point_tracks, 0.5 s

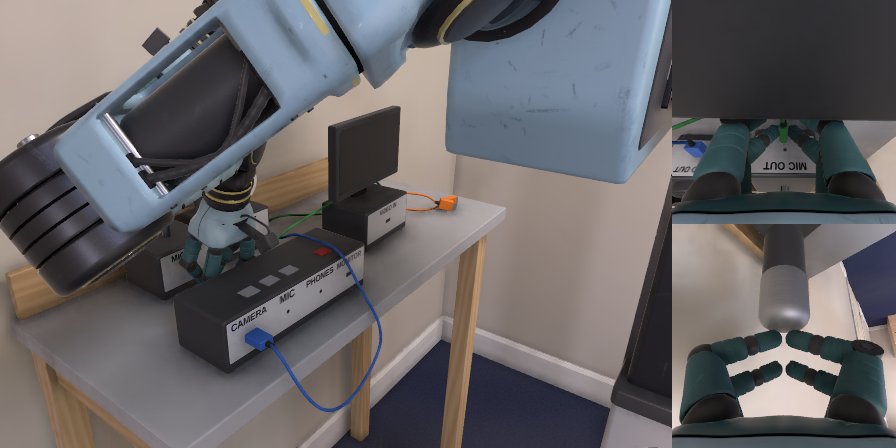R -279 -136 739, -69 70 15, 20 39 -90, 2, tips 18 -9 109, 19 9 108, -19 9 109, -19 -9 109. L -168 78 767, -20 82 54, -62 32 -72, 0, tips 18 4 132, 19 -7 132, -19 -12 131, -19 11 131. Base. Camera 417, 0 -92 -40
0: (188.0, 57.3, 0.721)
1: (131.7, 121.4, 0.749)
2: (129.4, 125.2, 0.729)
3: (0.018, -0.009, 0.109)
4: (0.019, 0.009, 0.108)
5: (-0.019, 0.009, 0.109)
6: (-0.019, -0.009, 0.109)
10: (224.3, 207.5, 0.703)
11: (210.9, 281.1, 0.760)
12: (221.9, 275.6, 0.774)
13: (0.018, 0.004, 0.132)
14: (0.019, -0.007, 0.132)
15: (-0.019, -0.012, 0.131)
16: (-0.019, 0.011, 0.131)
base: (0.000, 0.000, 0.000)

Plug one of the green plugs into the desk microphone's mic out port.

0: (188.2, 61.5, 0.723)
1: (131.9, 125.1, 0.752)
2: (129.5, 129.3, 0.730)
3: (0.019, -0.009, 0.110)
4: (0.019, 0.010, 0.110)
6: (-0.019, -0.010, 0.109)
10: (215.0, 202.5, 0.708)
11: (203.9, 277.3, 0.764)
12: (214.9, 271.9, 0.778)
13: (0.018, -0.009, 0.125)
14: (0.019, 0.013, 0.122)
15: (-0.019, 0.006, 0.123)
16: (-0.019, -0.006, 0.123)
